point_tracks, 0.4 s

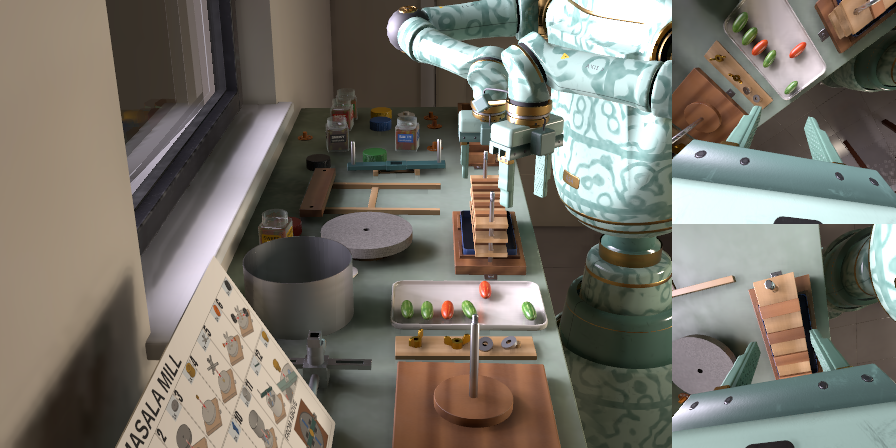R 295 -104 1793, 4 86 51, 100 1 -10, 71. L 296 -48 1441, 3 91 40, 84 -24 48, 61. Base. Camera 774, -4 -92 -40
0: (488.0, 113.8, 1.732)
1: (462.0, 170.0, 1.798)
2: (508.7, 170.3, 1.789)
10: (527.0, 119.5, 1.393)
11: (541.7, 186.9, 1.461)
12: (503.4, 198.5, 1.422)
base: (0.000, 0.000, 0.000)

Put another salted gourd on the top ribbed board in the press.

0: (461.5, 80.1, 1.768)
1: (436.8, 138.1, 1.826)
2: (482.2, 136.5, 1.825)
10: (499.4, 145.1, 1.421)
11: (501.8, 206.5, 1.504)
12: (490.4, 225.8, 1.435)
